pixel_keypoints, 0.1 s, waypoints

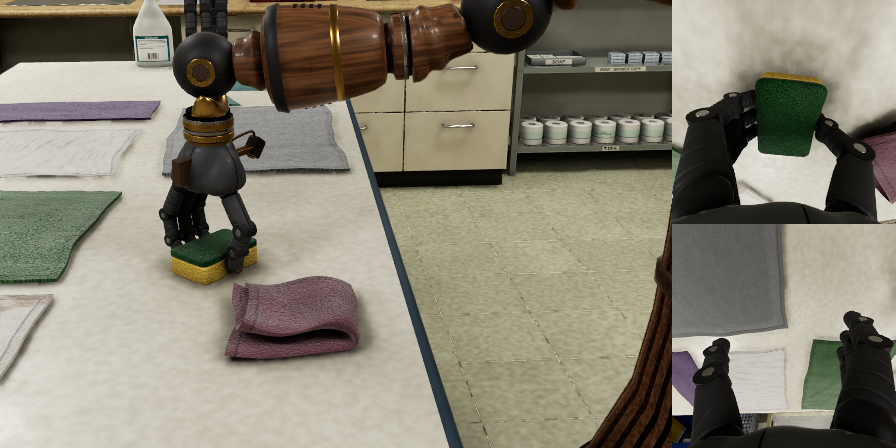R -200 -302 1300, 1 93 37, 8 37 -93, 126, tips 0 -75 145, 23 74 147, 0 74 147, -23 74 147. L -155 33 1029, -3 92 39, 78 27 -57, 57, tips 0 39 146, 23 -35 147, 0 -35 147, -23 -35 147. Camera 433, -1 -93 -37

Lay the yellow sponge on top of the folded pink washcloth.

R369118500 L374403500394548505362528496t500496500i500502500m500502500r500503500
